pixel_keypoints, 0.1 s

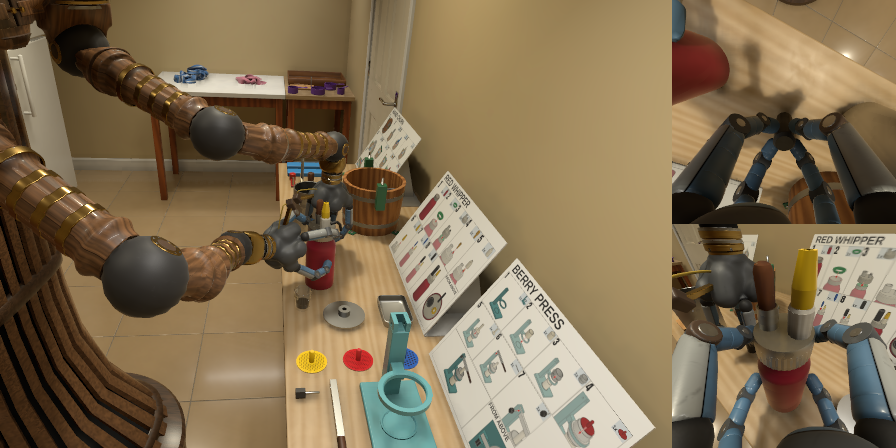R -47 53 1277, 63 0 77, 31 92 -25, 96, tips 0 -58 178, 58 1 178, 5 57 178, -56 -6 178. L -25 35 1454, -7 88 47, -97 -17 19, 26, tips 0 23 178, 23 1 178, 1 -22 178, -23 0 178. Base. Camera 783, 6 -88 -47

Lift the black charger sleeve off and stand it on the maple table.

R450532501476503499487556502t502520494i472481490m478473491r525523491 L493462500486515499496518501t500495498i493500497m500505498r506500498 B500500500
